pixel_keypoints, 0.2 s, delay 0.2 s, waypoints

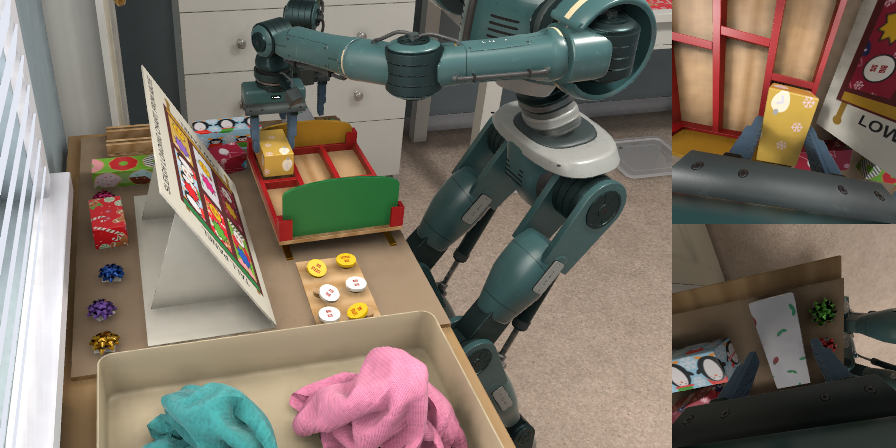R -74 -243 1673, -3 83 55, 96 -13 24, 72. L -118 -152 1474, -4 83 56, -96 12 -24, 55. Base. Camera 817, 4 -82 -56

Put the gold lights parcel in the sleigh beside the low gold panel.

R465261505444343505485336505 L436301505420390506454385504 B500500500
